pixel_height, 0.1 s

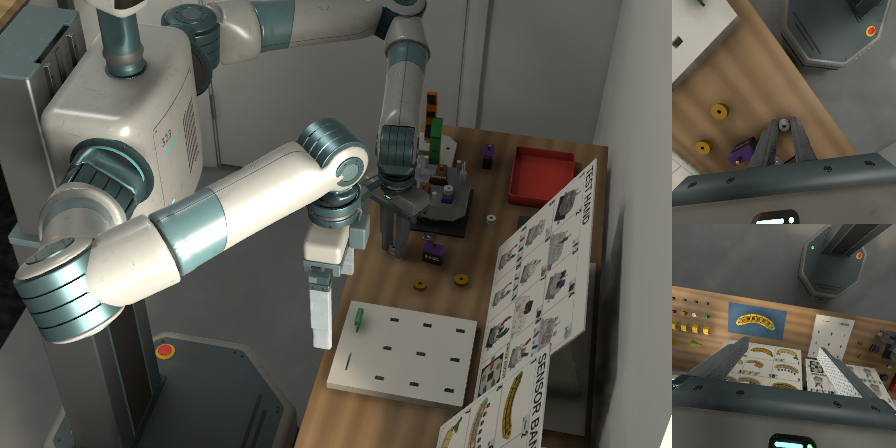R -13 1021 935, 0 100 0, 22 0 98, 128. L 102 1423 1451, 0 100 0, -73 0 68, 24. Base. Camera 1435, -1 68 73, 100 1 0

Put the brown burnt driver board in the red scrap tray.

R333300414500500500500 L394239030500501500509
